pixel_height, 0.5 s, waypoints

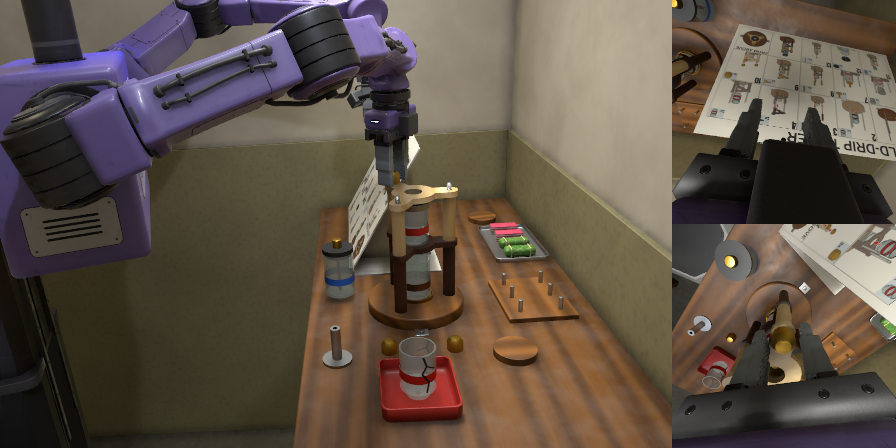R 83 302 1015, 0 100 0, 61 0 79, 36. L 57 228 1232, 0 100 0, 2 0 100, 50. Camera 541, -2 36 93, 100 7 0

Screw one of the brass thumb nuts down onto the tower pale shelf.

R392175239500652500481
